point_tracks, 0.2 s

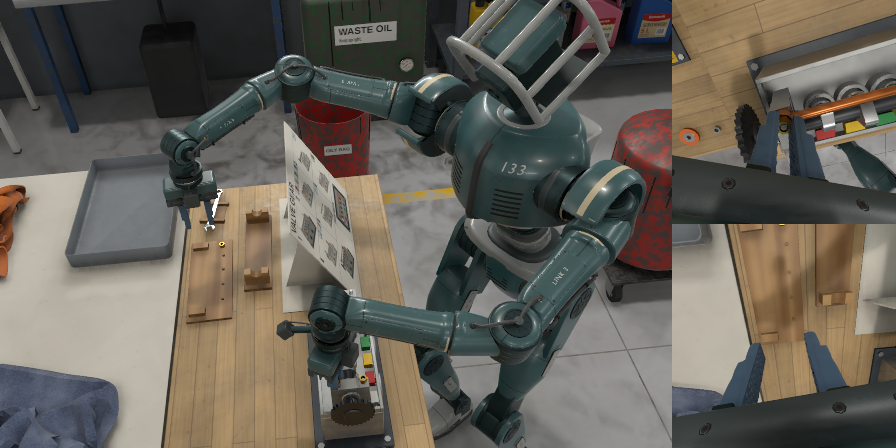R -312 -7 1530, 5 72 69, 97 -19 12, 41. L -2 289 1262, 5 71 70, 41 -65 64, 12. Base. Camera 1257, -5 -73 -68
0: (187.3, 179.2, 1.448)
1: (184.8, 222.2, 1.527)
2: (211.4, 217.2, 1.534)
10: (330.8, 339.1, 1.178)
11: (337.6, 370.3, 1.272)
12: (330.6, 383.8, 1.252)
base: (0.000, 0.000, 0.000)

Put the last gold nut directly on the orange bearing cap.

0: (186.2, 176.0, 1.488)
1: (183.9, 216.7, 1.571)
2: (209.7, 214.7, 1.571)
10: (330.9, 340.2, 1.176)
11: (336.6, 373.9, 1.266)
12: (332.1, 382.4, 1.254)
